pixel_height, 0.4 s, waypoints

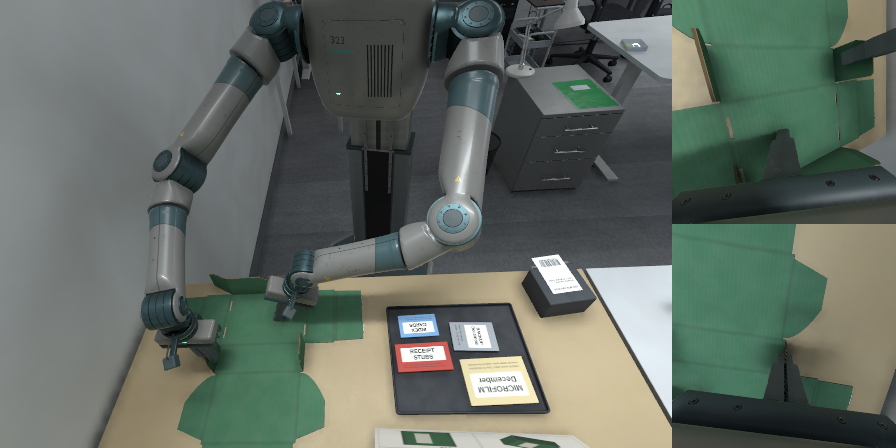R -400 843 321, 0 100 0, -100 0 1, 2. L -245 868 440, -45 89 1, -89 -45 2, 0. Base. Camera 883, -7 74 67, 100 9 0

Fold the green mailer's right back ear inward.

R210352047475500500498 L279318000500500498501 B500500500
